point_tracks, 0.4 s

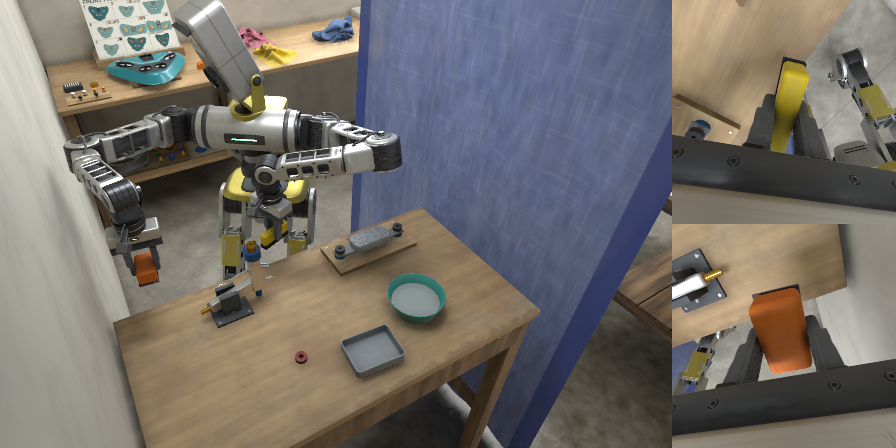R -455 102 1129, 0 77 64, -92 25 -30, 43. L -171 25 1308, -1 77 64, -78 -40 47, 19. Base. Camera 1801, 1 -77 -64
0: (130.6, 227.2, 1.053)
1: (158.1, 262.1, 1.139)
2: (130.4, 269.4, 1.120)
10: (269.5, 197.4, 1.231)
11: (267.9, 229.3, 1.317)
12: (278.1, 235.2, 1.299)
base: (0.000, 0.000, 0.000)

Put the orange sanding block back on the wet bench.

0: (138.0, 253.8, 1.074)
1: (159.9, 293.2, 1.142)
2: (142.0, 287.2, 1.157)
10: (290.9, 216.1, 1.173)
11: (290.4, 250.1, 1.254)
12: (296.4, 253.1, 1.245)
